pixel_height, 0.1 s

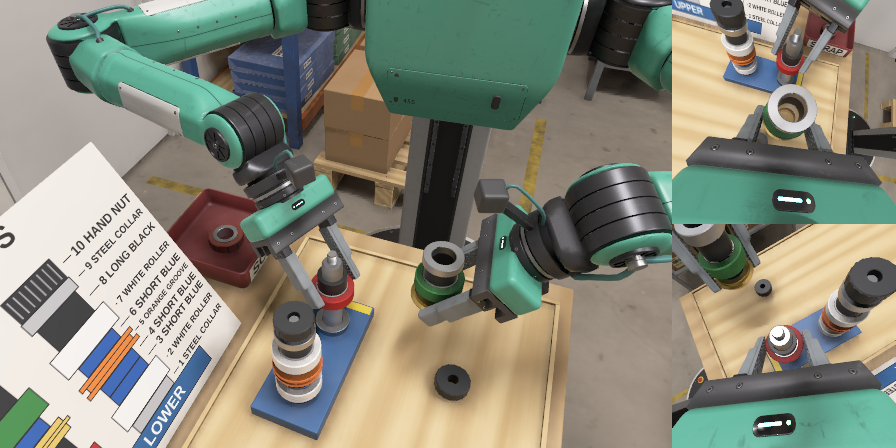R -4 508 427, 48 74 -46, -69 -1 -73, 53. L 114 480 392, -64 74 19, 28 -1 96, 57. Camera 613, 0 69 72, 100 0 0

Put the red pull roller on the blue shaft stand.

R331300073500500500489 L436291133500500500489
